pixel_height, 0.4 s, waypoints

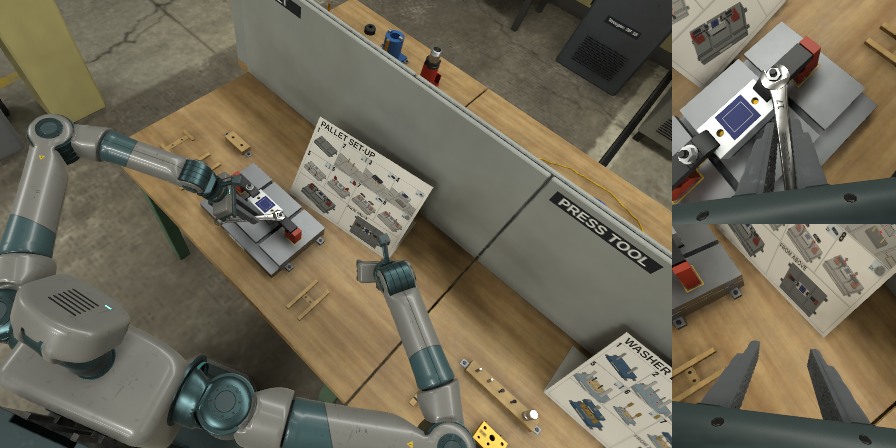R 210 1057 489, -4 85 53, 100 0 8, 60. L -140 1120 660, 51 86 8, 15 0 -99, 17. Base. Camera 1239, 9 86 50, 99 -10 0

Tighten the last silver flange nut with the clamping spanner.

R370263183500500500500 L243215136500495501483 B500500501
